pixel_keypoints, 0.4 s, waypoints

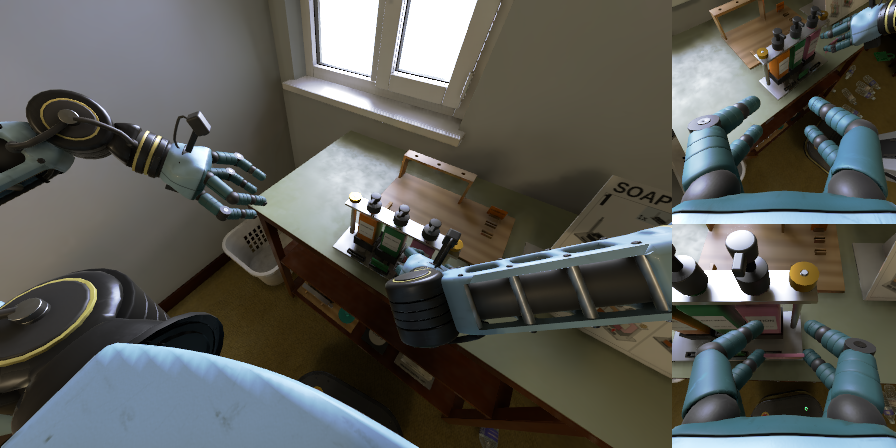R 188 91 460, 42 -1 91, 82 44 -37, 41, tips 18 -29 131, 19 29 131, -19 29 131, -19 -29 131. L -148 -55 411, 75 28 60, 22 75 -63, 49, tips 18 33 131, 19 -32 131, -19 -33 131, -19 33 131. Base. Camera 533, 0 -64 -77

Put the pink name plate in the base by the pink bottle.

R566584647559556615587578617t500501499i500500500m500494499r500505499 L340410500417476495418434503t500500499i500499499m500499500r500500500 B500499500
